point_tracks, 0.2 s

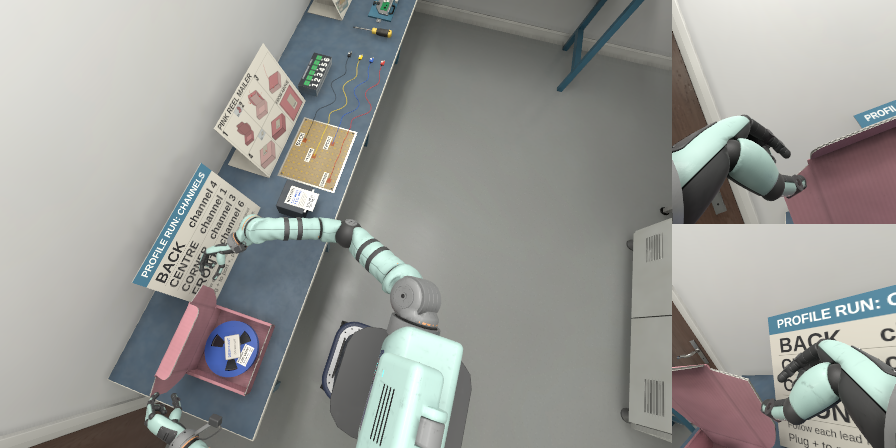R -384 153 959, -30 95 10, -94 -31 12, 15, tips 13 20 105, 13 59 105, 5 37 63. L -424 428 784, -38 -33 87, 82 31 48, 15, tips 13 -20 104, 13 -58 105, 5 -37 62. Base. Camera 1175, 0 -34 -94
0: (218.3, 236.0, 0.947)
1: (213.4, 275.3, 0.957)
2: (202.9, 271.5, 0.961)
3: (0.013, 0.020, 0.105)
4: (0.013, 0.059, 0.105)
5: (0.005, 0.037, 0.063)
10: (158.9, 440.9, 0.680)
11: (171.5, 396.4, 0.792)
12: (156.2, 395.7, 0.775)
13: (0.013, -0.020, 0.104)
14: (0.013, -0.058, 0.105)
15: (0.005, -0.037, 0.062)
base: (0.000, 0.000, 0.000)

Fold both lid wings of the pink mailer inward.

0: (218.3, 236.0, 0.947)
1: (213.3, 275.4, 0.957)
2: (202.8, 271.6, 0.961)
3: (0.013, 0.019, 0.105)
4: (0.012, 0.058, 0.105)
10: (145.5, 457.1, 0.675)
11: (166.5, 406.8, 0.788)
12: (151.3, 405.8, 0.775)
13: (0.013, -0.020, 0.105)
14: (0.014, -0.058, 0.105)
15: (0.005, -0.036, 0.062)
